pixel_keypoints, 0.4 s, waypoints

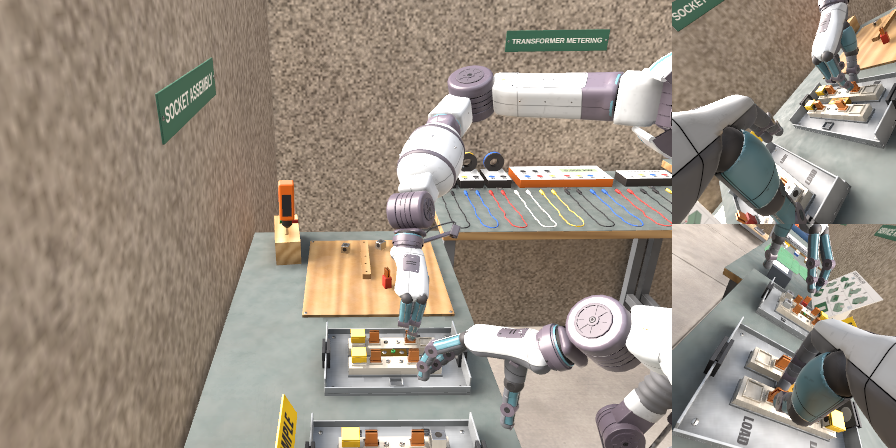R 155 220 1161, -4 93 36, -15 35 -93, 0, tips 21 46 152, 25 68 154, 9 56 79. L 214 272 899, -30 84 45, 80 47 -36, 119, tips 21 14 152, 30 -130 154, 6 -130 154. Base. Camera 1592, -1 -91 -41

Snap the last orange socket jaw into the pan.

R577589507572661510572670505t506533486i507468483m500500500 L661667500668788500592714500i500500500m500500500 B500500500
